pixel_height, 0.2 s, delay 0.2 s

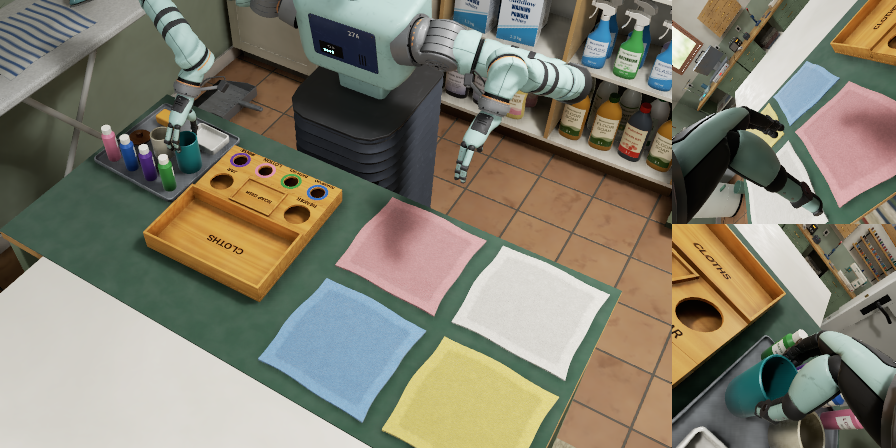R -388 1240 1400, 0 100 0, -52 0 -86, 53, tips 13 6 104, 17 72 105, 3 72 105. L 260 1097 1159, 0 100 0, 53 0 85, 81, tips 13 10 103, 18 -89 104, 3 -89 105. Base. Camera 1333, -1 74 67, 100 2 0

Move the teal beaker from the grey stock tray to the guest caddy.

R182127132500500501485t501517498i500489499m500493499 L469161236
